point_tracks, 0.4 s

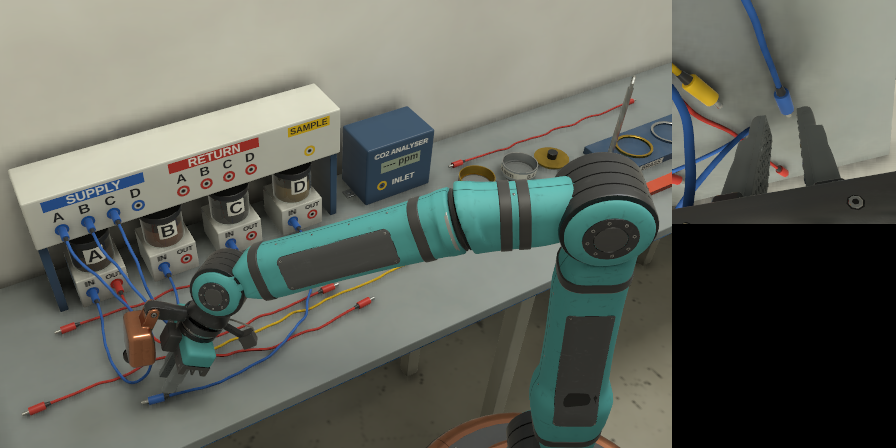R -277 255 1215, -48 75 46, 31 64 -71, 21. Camera 1056, 1 -74 -67
0: (196.2, 327.9, 1.160)
1: (165.8, 367.7, 1.229)
2: (169.5, 387.3, 1.200)

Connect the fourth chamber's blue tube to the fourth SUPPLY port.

0: (185.5, 344.1, 1.178)
1: (156.1, 382.7, 1.247)
2: (159.7, 402.3, 1.218)
